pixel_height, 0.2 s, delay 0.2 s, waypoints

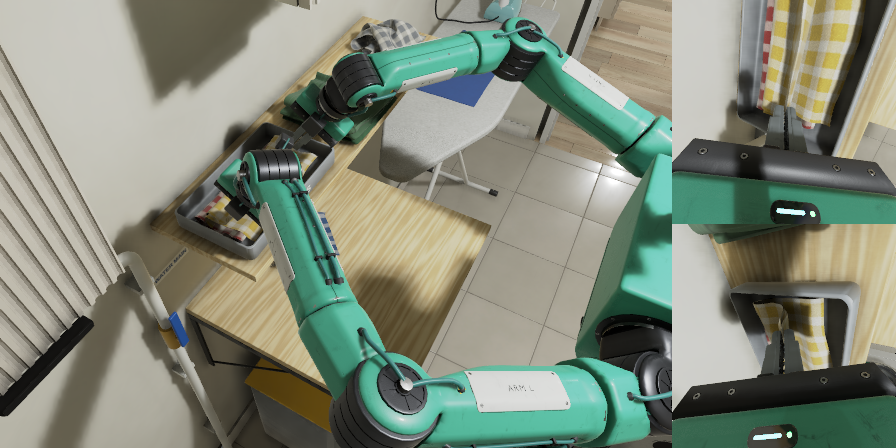R -84 733 826, -56 81 16, 71 57 -41, 3. L -186 733 648, -42 82 40, 71 57 -41, 3. Base. Camera 1110, -1 77 64, 100 1 0

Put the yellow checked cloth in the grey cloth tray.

R303150359497500496503 L244217358497500496503 B500500500
